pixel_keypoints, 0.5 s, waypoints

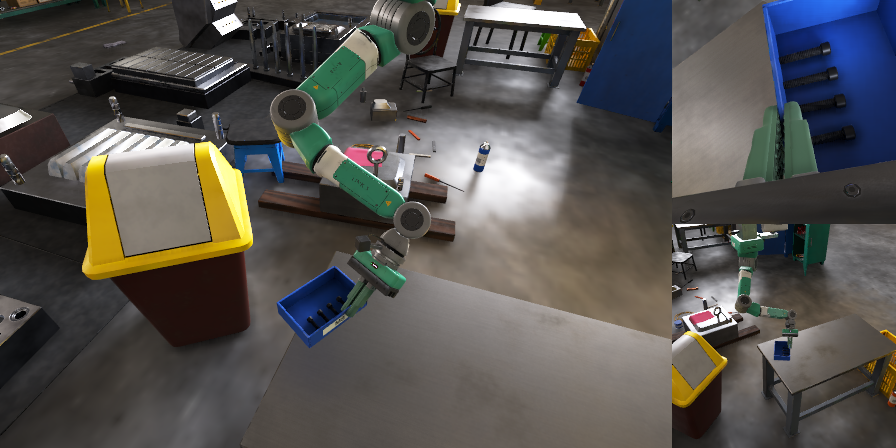R 28 177 753, -57 82 8, -65 -50 57, 4. Camera 775, 1 -75 -67

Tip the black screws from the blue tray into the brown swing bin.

R491559491452618519450608518
